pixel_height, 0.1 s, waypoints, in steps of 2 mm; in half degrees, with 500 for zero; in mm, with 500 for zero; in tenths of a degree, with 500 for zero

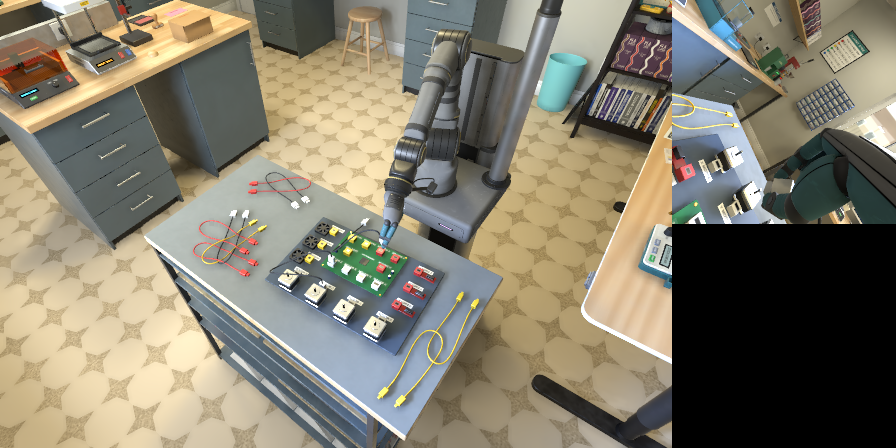R 79 729 616, -26 93 -26, -26 -32 -91, 6, tips 12 26 104, 13 53 105, 6 37 54. Base. Camera 1758, -4 73 68, 100 5 0

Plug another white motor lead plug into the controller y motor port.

R385238518491514489494t501506498i501493499m500500500 B500501500
